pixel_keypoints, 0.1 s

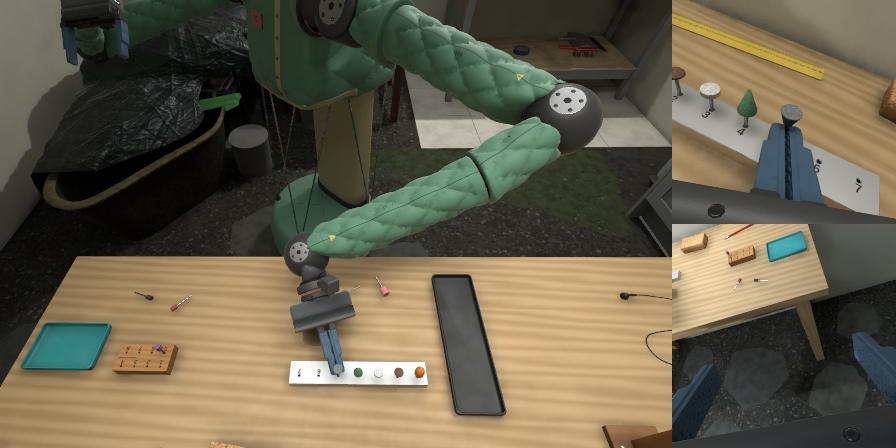R -520 -368 770, 8 100 4, -99 7 11, 110. L 0 251 624, 27 92 -27, -96 23 -16, 2. Camera 1473, -2 -64 -77

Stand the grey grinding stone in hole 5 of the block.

R257164500290242500235253500 L482612501487716498510706504
